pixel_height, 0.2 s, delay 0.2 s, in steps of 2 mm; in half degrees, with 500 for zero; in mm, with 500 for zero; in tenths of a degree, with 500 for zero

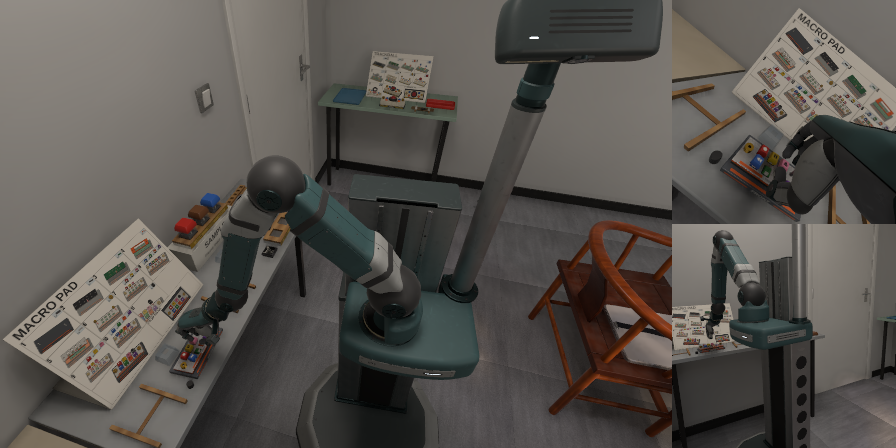R -371 863 503, -8 99 -10, -97 -5 25, 7, tips 18 31 106, 18 63 108, 6 43 74. Base. Camera 1691, 0 65 76, 100 -1 0

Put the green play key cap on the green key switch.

R197341414t500500500i500500500m500501500 B436500498
